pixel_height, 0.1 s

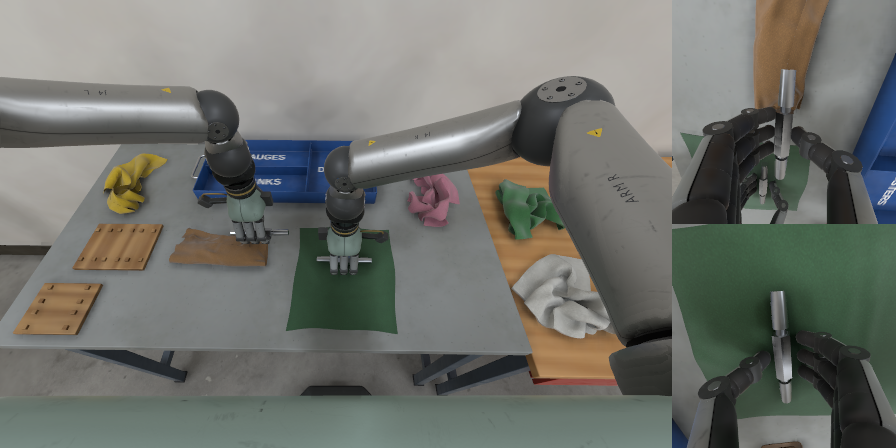R 20 646 349, 1 100 0, -2 0 -100, 30, tips 0 -25 145, 23 23 146, 0 23 146, -23 23 146. L -186 571 387, 1 100 0, 0 0 100, 16, tips 0 16 144, 23 -17 146, 0 -17 146, -23 -17 146. Base. Head 0 54. Camera 665, 0 82 58, 100 0 0

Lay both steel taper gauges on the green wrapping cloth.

R343253044500500500504t500499500i500503500m500502500r500503500 L258229095500500500485t500484493i500509497m500509497r500512495 B500500500 E499500
